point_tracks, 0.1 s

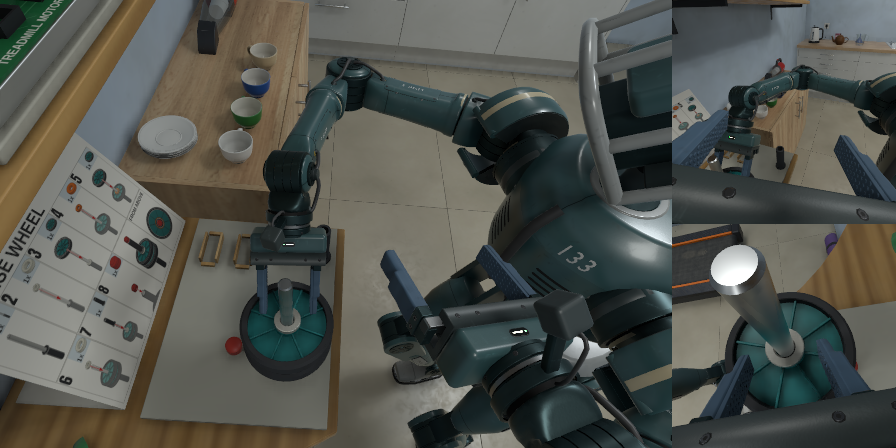R -75 127 656, -4 97 25, -100 -2 -8, 66. L 109 39 428, -31 -63 71, 92 -2 39, 110. Base. Camera 1625, 7 -59 -80
0: (288.2, 230.0, 0.627)
1: (314.9, 303.7, 0.660)
2: (259.9, 303.5, 0.653)
10: (514.1, 362.9, 0.343)
11: (491.0, 257.6, 0.453)
12: (386.4, 264.8, 0.402)
base: (0.000, 0.000, 0.000)

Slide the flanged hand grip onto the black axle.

0: (295.4, 202.6, 0.643)
1: (319.4, 276.2, 0.676)
2: (266.0, 274.0, 0.672)
10: (514.2, 362.5, 0.343)
11: (491.1, 257.3, 0.453)
12: (386.5, 264.5, 0.402)
